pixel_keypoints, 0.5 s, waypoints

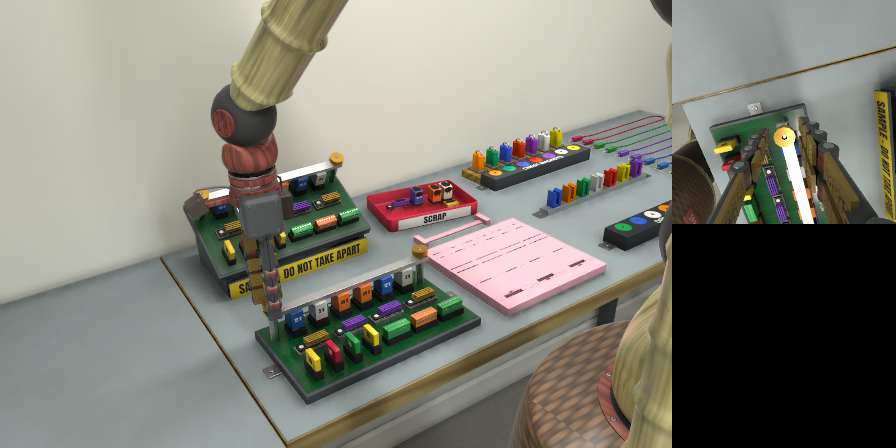R -97 108 882, 7 89 46, -32 -41 85, 38. Base. Camera 589, -6 -89 -46

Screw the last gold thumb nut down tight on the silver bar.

R423500500453608525414608476 B500500500
